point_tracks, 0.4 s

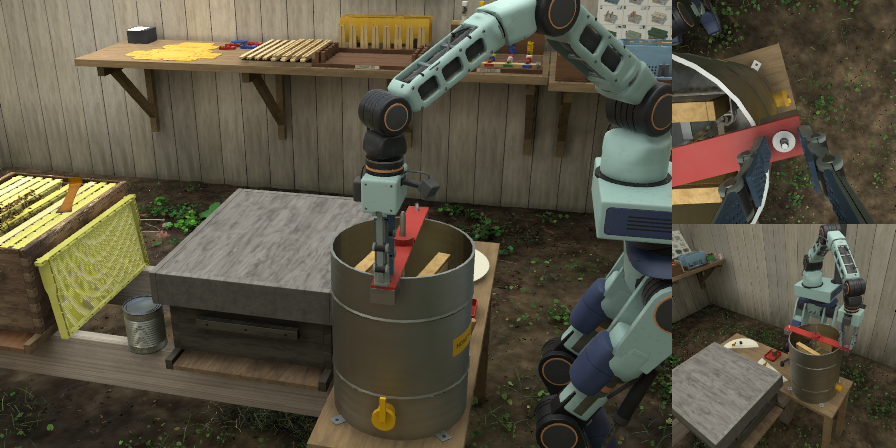R 85 78 1342, 2 92 40, -27 39 -88, 34. Base. Camera 1000, -2 -92 -40
0: (383.7, 204.2, 1.293)
1: (386.8, 261.1, 1.365)
2: (380.4, 274.6, 1.318)
base: (0.000, 0.000, 0.000)

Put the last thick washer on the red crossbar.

0: (383.7, 193.8, 1.286)
1: (386.8, 251.5, 1.357)
2: (380.3, 264.8, 1.310)
